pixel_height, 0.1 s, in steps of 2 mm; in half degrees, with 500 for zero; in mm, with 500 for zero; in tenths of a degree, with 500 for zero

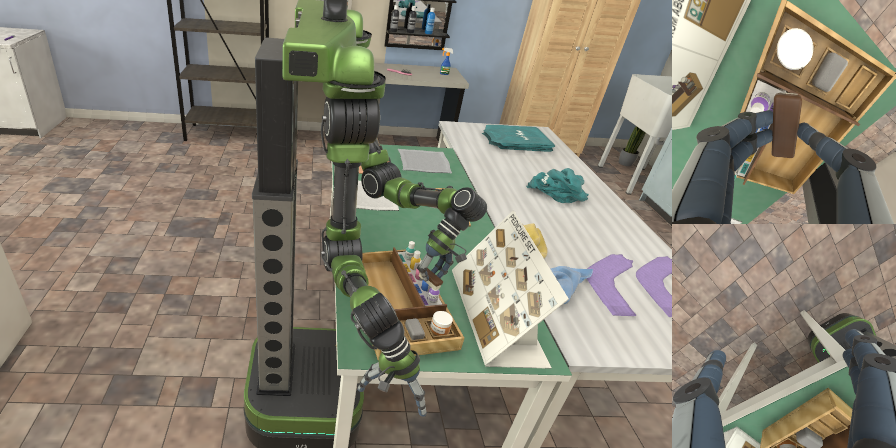R 193 930 689, 0 100 0, -89 0 46, 126, tips 0 -75 146, 12 74 147, -12 74 147. L 337 866 1061, -3 100 3, -84 -1 -55, 23, tips 0 22 145, 12 -19 146, -12 -18 147. Base. Camera 1866, 4 56 83, 100 -7 0

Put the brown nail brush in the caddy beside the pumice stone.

R391395468 L418288493499517498485t500490497i500508497m500510497 B500500500
